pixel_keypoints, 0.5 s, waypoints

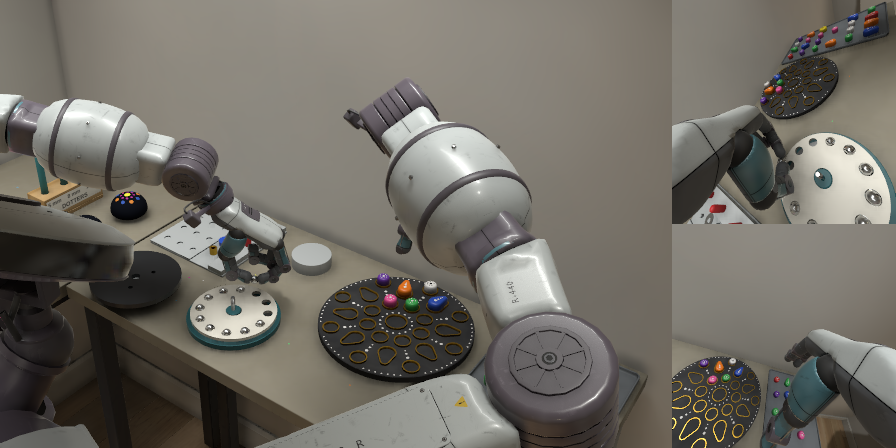R 159 6 1262, -2 84 54, 80 -31 51, 119, tips 21 -14 152, 30 130 154, 6 130 155. L -150 105 1519, -10 84 53, -98 0 -18, 1, tips 24 -42 133, 27 -72 135, 9 -55 81. Camera 962, 2 -84 -54

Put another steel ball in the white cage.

R610401501 L421508502415589503423589502t501498499i500503498m500500500
